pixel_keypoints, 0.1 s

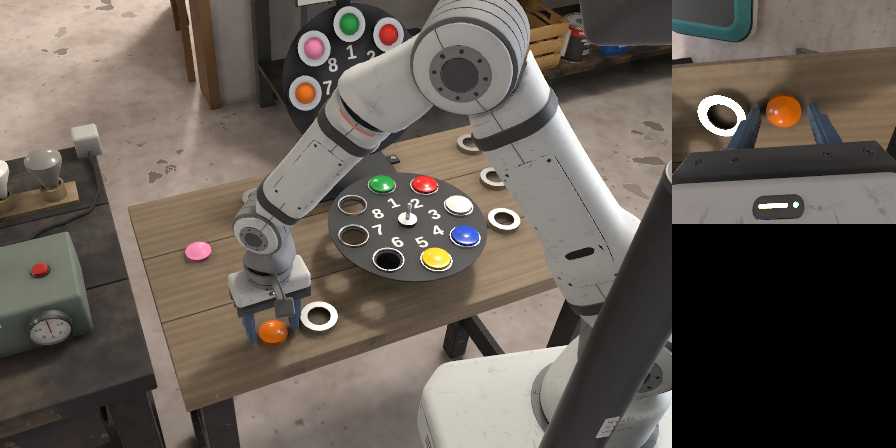R -98 159 1038, -2 73 68, -92 26 -31, 58. Camera 847, 2 -73 -68

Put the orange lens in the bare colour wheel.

R433575502459642502412665502
